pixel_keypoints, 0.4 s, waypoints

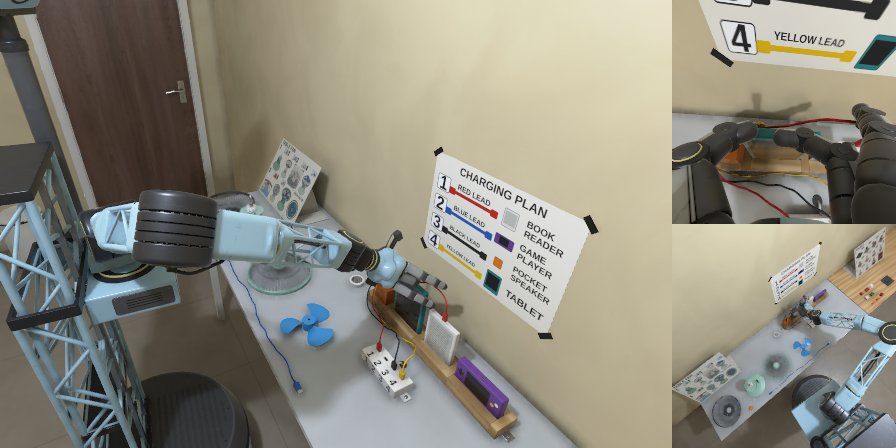R 224 151 1164, 73 31 61, 48 41 -77, 20, tips 0 -46 165, 30 97 175, 0 -3 153, -30 96 175. Base. Camera 940, 2 -86 -52

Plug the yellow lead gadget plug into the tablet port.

R552543494569558503582573490t500513494i500528481m500533507r500528481 B500500500
